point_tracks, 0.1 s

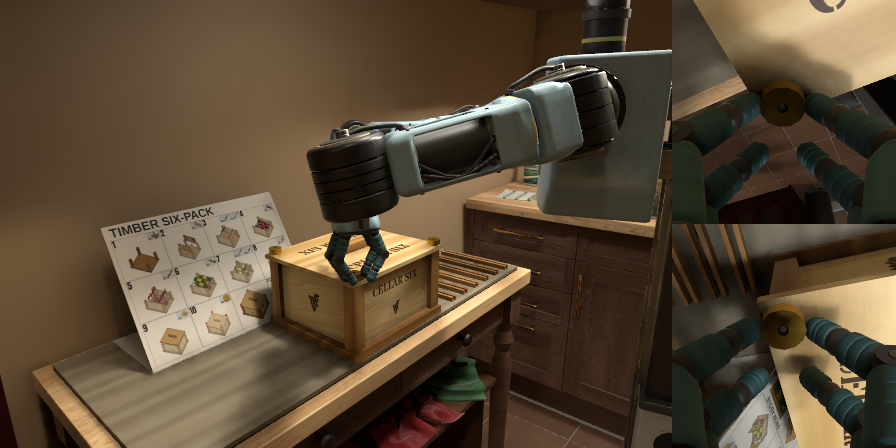R 36 -6 1252, -4 97 22, 57 20 -80, 25, tips 18 -21 131, 19 21 131, -19 18 130, -19 -18 130. L 40 92 906, 6 98 19, 93 -12 33, 24, tips 19 20 131, 19 -21 131, -19 -18 130, -19 17 131. Base. Camera 533, -3 -96 -27
0: (351.3, 173.7, 1.225)
1: (343.9, 219.0, 1.270)
2: (354.6, 222.6, 1.233)
3: (0.018, -0.021, 0.131)
4: (0.019, 0.021, 0.131)
5: (-0.019, 0.018, 0.130)
6: (-0.019, -0.018, 0.130)
10: (353.5, 208.9, 0.883)
11: (368.0, 271.3, 0.913)
12: (345.8, 275.1, 0.898)
13: (0.019, 0.020, 0.131)
14: (0.019, -0.021, 0.131)
15: (-0.019, -0.018, 0.130)
16: (-0.019, 0.017, 0.131)
base: (0.000, 0.000, 0.000)

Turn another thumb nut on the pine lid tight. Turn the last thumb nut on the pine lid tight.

0: (351.5, 174.1, 1.225)
1: (344.0, 219.3, 1.269)
2: (354.1, 223.0, 1.233)
3: (0.018, -0.020, 0.131)
4: (0.019, 0.022, 0.131)
5: (-0.019, 0.015, 0.131)
6: (-0.019, -0.015, 0.131)
10: (353.0, 209.0, 0.882)
11: (363.0, 272.2, 0.910)
12: (349.9, 274.3, 0.902)
13: (0.019, 0.002, 0.123)
14: (0.019, 0.010, 0.116)
15: (-0.019, 0.008, 0.117)
16: (-0.019, -0.010, 0.116)
